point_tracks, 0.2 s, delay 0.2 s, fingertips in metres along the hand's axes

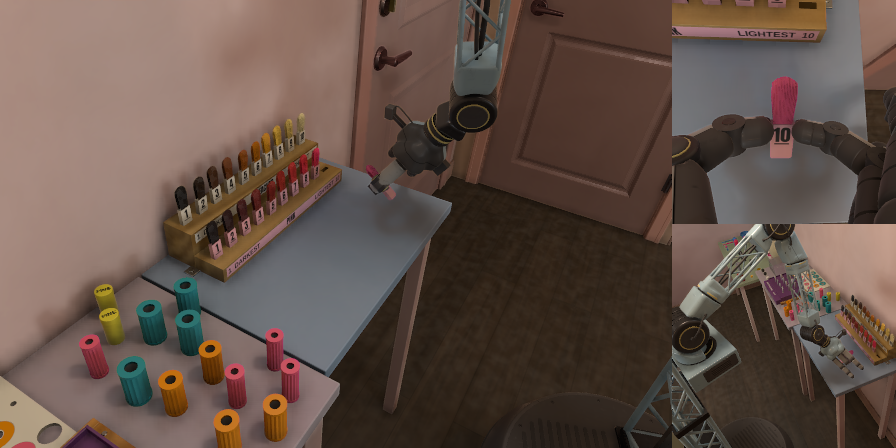R 99 -92 1109, -50 44 74, 55 -50 67, 15, tips 0 -21 158, 30 99 175, 0 17 160, -30 103 174. Camera 1464, 5 -80 -60
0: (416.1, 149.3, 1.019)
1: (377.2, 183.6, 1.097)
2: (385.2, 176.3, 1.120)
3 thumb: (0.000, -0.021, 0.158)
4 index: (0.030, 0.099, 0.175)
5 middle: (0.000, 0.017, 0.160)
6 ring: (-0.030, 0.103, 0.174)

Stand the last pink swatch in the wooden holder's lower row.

0: (400.0, 146.1, 1.057)
1: (354.5, 163.6, 1.133)
2: (359.2, 159.6, 1.147)
3 thumb: (0.000, -0.017, 0.156)
5 middle: (0.000, 0.010, 0.157)
6 ring: (-0.030, 0.108, 0.170)
